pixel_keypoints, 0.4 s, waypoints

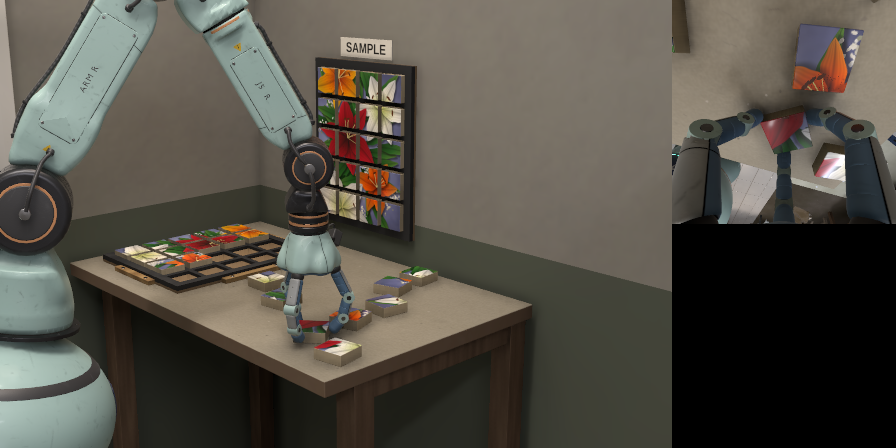R -39 153 1461, 1 97 26, 57 21 -79, 56, tips 0 -36 147, 31 18 146, -32 19 147. Base. Camera 542, -1 -97 -26

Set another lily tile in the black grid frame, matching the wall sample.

R469507501459612496482628506t500507498i493496498m508495498
